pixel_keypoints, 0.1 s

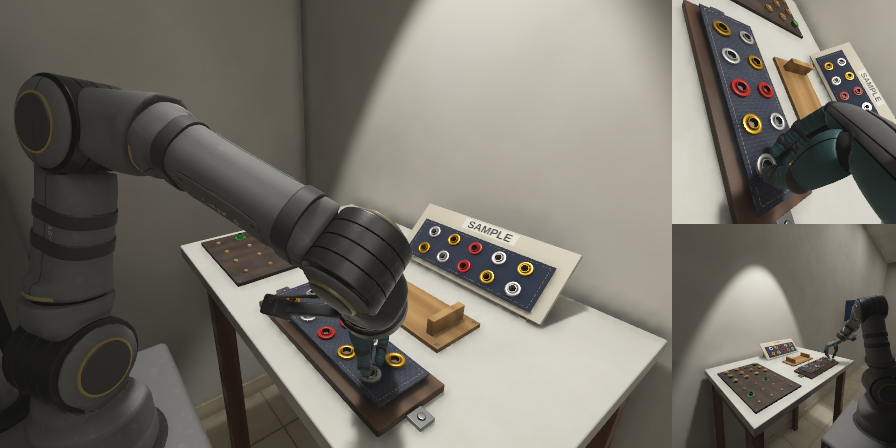R 39 162 440, 0 93 38, 33 -36 87, 11, tips 13 27 105, 18 51 106, 3 52 106. Base. Camera 359, 0 -93 -38

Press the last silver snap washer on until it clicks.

R535585513529727517534703508t500500500i500500500m500501500 B500500500
